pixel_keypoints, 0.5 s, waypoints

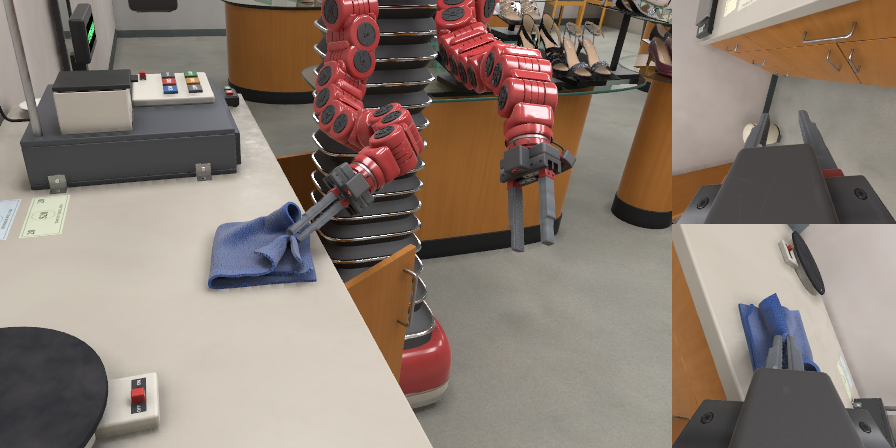R -60 13 907, -69 61 -38, -60 -78 -15, 4. L 283 23 810, -8 94 -34, -57 24 79, 39. Camera 501, 4 -87 -49

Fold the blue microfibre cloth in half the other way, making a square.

R514452506473534507455500503 L691410500
